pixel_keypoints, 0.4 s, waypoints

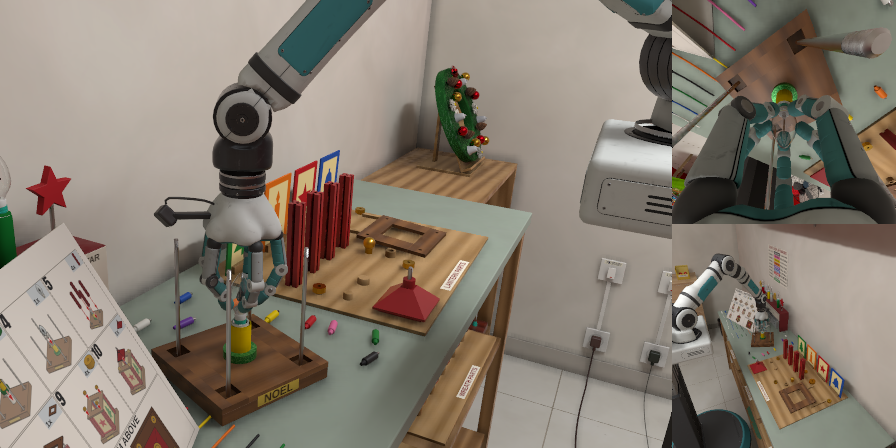R -131 98 888, -6 94 34, 67 -22 71, 29, tips 0 -23 147, 22 -9 146, 13 19 146, -13 18 146, -19 -11 146. Base. Camera 526, 6 -94 -34

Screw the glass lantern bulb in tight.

R406476499386609492423589505t500491500i509498500m505507501r496506501l490500500 B500500500
